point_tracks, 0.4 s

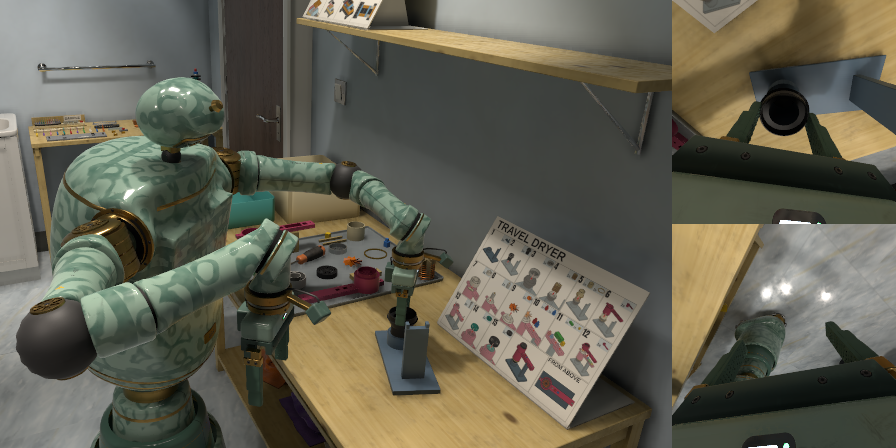R -103 231 947, -3 93 37, -23 36 -90, 110. L 151 199 1380, -3 93 37, -24 35 -90, 62. Base. Camera 792, 3 -93 -38
0: (267.7, 304.6, 0.902)
1: (281.3, 349.6, 1.006)
2: (253.5, 398.4, 0.889)
10: (405.9, 263.0, 1.335)
11: (399.2, 320.1, 1.342)
12: (404.4, 302.5, 1.417)
base: (0.000, 0.000, 0.000)

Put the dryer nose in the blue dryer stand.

0: (267.7, 304.5, 0.902)
1: (281.3, 349.6, 1.006)
2: (253.5, 398.4, 0.889)
10: (405.7, 267.1, 1.339)
11: (399.3, 323.0, 1.351)
12: (404.0, 307.3, 1.417)
